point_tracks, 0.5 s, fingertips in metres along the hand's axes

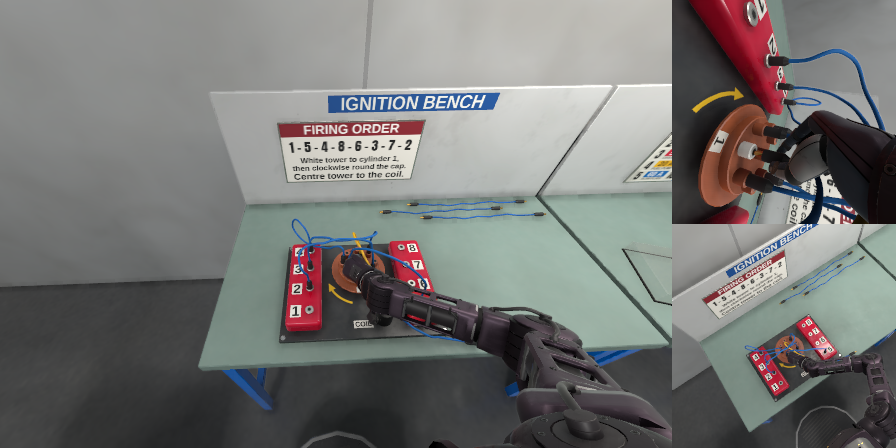R 71 128 740, 35 -1 94, -89 -33 33, 5, tips 13 26 104, 13 50 106, 6 38 53, -9 36 47, -18 35 43. Base. Camera 1568, 0 -70 -72
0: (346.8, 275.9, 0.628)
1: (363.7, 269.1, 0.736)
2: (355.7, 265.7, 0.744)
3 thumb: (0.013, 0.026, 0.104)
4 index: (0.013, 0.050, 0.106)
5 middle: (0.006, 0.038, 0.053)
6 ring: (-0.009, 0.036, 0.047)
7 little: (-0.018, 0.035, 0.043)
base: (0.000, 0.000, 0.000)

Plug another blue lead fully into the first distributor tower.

0: (346.6, 277.4, 0.632)
1: (362.6, 270.2, 0.741)
2: (356.3, 267.5, 0.748)
3 thumb: (0.013, 0.038, 0.100)
4 index: (0.015, 0.037, 0.101)
